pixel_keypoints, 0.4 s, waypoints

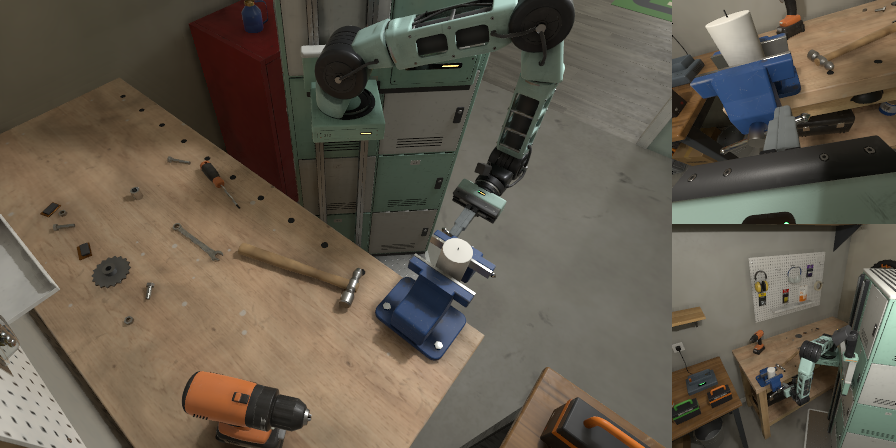R 277 20 920, -62 77 -16, -75 -52 41, 0. Camera 826, -1 -61 -79

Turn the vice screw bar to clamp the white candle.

R643456512619517511609509514
